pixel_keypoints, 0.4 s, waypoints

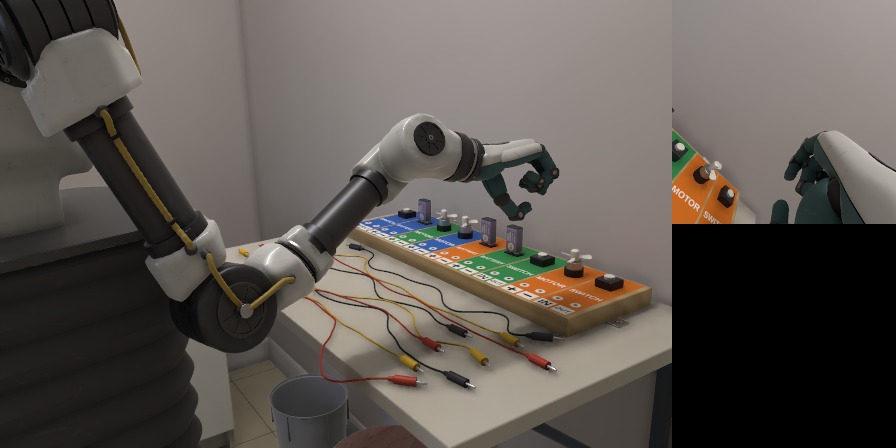R 291 -28 853, 65 72 25, 66 -69 28, 12, tips 17 28 106, 17 66 108, 6 43 75, -10 40 66, -21 39 60. Base. Camera 1261, -5 -96 -28

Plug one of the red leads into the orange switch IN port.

R649425542683542475700529484t500500500i500500500m500500500r500500500l501501500 B500500500
